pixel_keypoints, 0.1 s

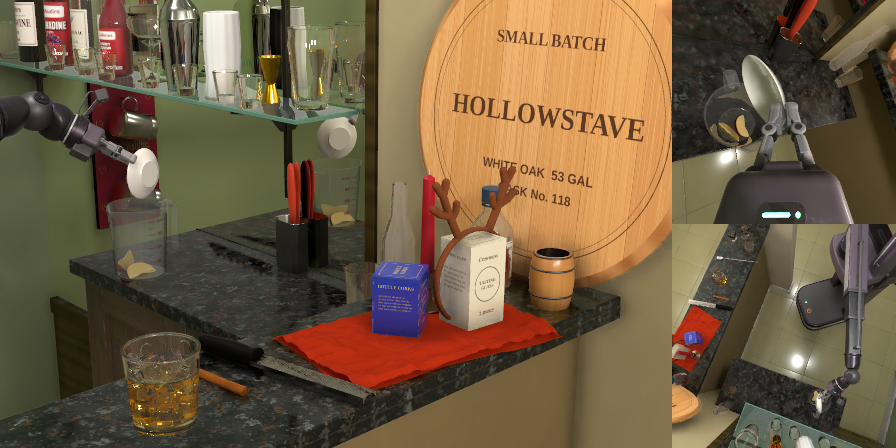R -399 -125 1990, 84 44 32, 46 -26 -85, 3. Camera 674, 0 -96 -28

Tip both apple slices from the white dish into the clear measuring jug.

R237359499292405498295401500
